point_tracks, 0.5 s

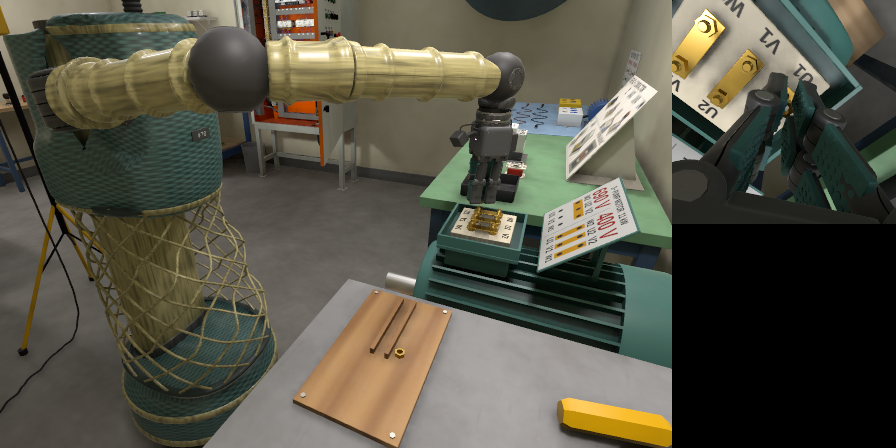R 307 -63 811, 3 90 44, 0 -44 90, 8. Base. Camera 420, -3 -90 -44
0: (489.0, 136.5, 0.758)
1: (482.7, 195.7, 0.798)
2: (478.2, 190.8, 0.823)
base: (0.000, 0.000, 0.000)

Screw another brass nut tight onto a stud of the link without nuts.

0: (488.9, 137.7, 0.758)
1: (482.1, 196.1, 0.802)
2: (478.8, 192.5, 0.820)
